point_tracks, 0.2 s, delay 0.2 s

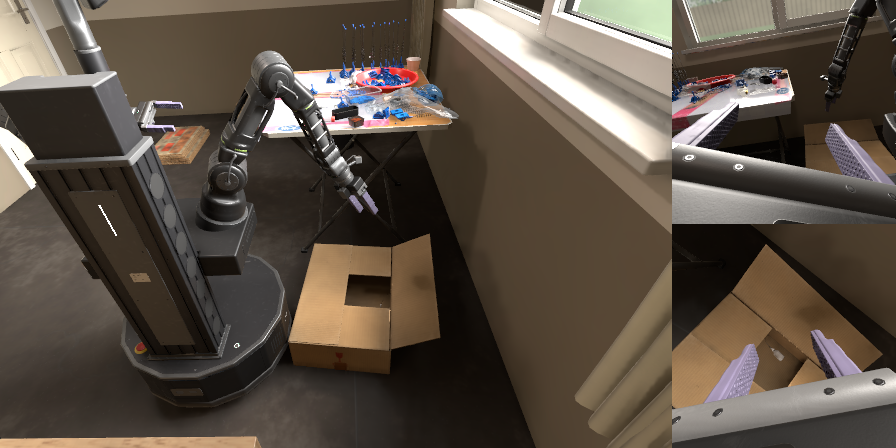R 112 -54 1334, 54 66 52, 62 11 -78, 68. L -616 -410 1393, 100 2 -1, -2 87 -49, 110. Camera 1296, -6 -78 -62
0: (348.7, 184.8, 1.271)
1: (357.7, 207.3, 1.368)
2: (374.1, 209.2, 1.300)
10: (142.8, 115.2, 1.394)
11: (169.8, 128.4, 1.361)
12: (178.0, 103.8, 1.425)

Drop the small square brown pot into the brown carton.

0: (343.9, 156.9, 1.244)
1: (354.7, 180.9, 1.342)
2: (370.5, 181.9, 1.272)
10: (142.7, 115.2, 1.394)
11: (169.8, 128.4, 1.361)
12: (178.0, 103.7, 1.425)
